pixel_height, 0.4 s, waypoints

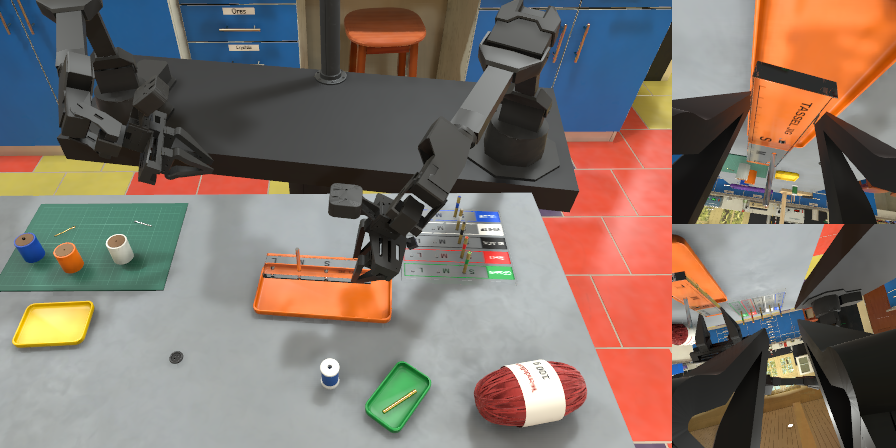R -221 546 676, 84 52 15, -17 -1 99, 22. L 31 653 538, -48 88 4, -8 0 -100, 45. Camera 715, 0 72 70, 100 0 0

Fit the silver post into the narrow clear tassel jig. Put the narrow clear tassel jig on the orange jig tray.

R206163169500500500500 L360278055501500503490
